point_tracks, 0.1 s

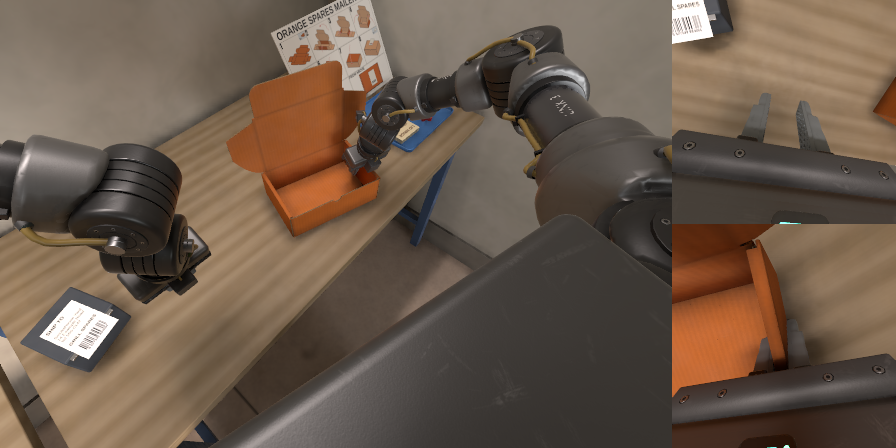R 58 -154 913, -19 26 95, 86 -41 29, 9. L -268 89 554, -27 33 91, 68 -60 42, 32. Base. Camera 686, 0 -57 -82
0: (368.0, 147.6, 0.799)
1: (351.3, 170.1, 0.909)
2: (360.1, 166.3, 0.917)
10: (163.2, 259.5, 0.445)
11: (190.9, 265.3, 0.565)
12: (164.0, 285.6, 0.543)
base: (0.000, 0.000, 0.000)

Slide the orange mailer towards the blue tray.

0: (368.6, 147.2, 0.802)
1: (349.1, 170.9, 0.909)
2: (363.6, 164.6, 0.923)
10: (163.4, 259.4, 0.446)
11: (191.0, 265.3, 0.566)
12: (164.2, 285.5, 0.544)
